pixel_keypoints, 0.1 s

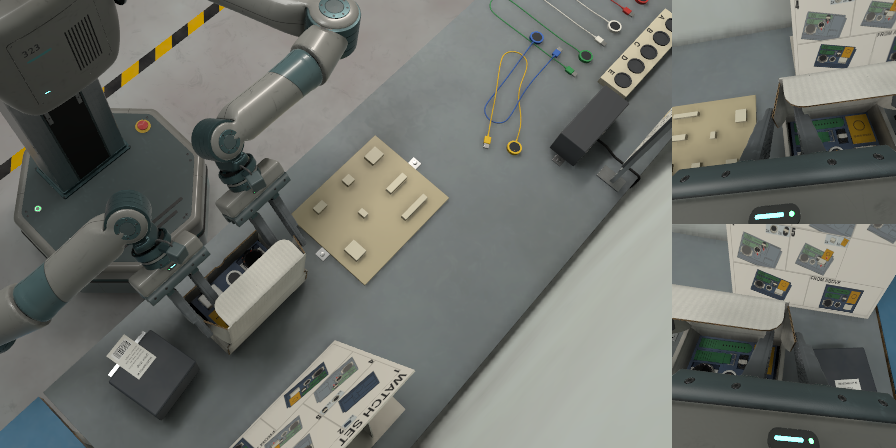R -219 175 1268, 44 72 54, -68 66 -32, 32. L -85 44 1330, 45 72 53, -68 66 -32, 32. Base. Camera 1395, 8 -37 -93

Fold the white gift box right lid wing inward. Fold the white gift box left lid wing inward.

R341574499388629499368656500 L423463500446545501463521499 B500500500
